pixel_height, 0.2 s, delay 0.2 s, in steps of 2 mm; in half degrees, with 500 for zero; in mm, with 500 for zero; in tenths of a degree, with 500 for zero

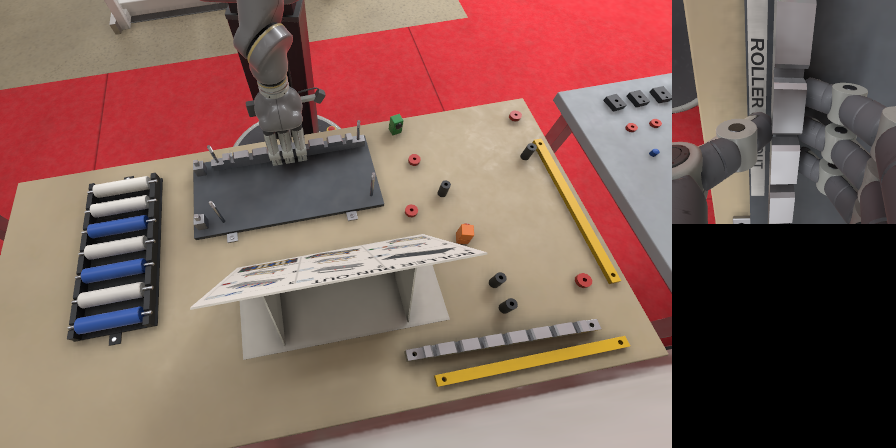R -140 698 551, 1 100 -7, 19 -7 -98, 14, tips 0 -19 175, 30 19 178, 0 18 177, -30 18 177. Base. Camera 1594, -3 90 44, 100 3 0

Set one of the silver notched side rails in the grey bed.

R288149444500500500486t500521491i500488496m500488496r500488496
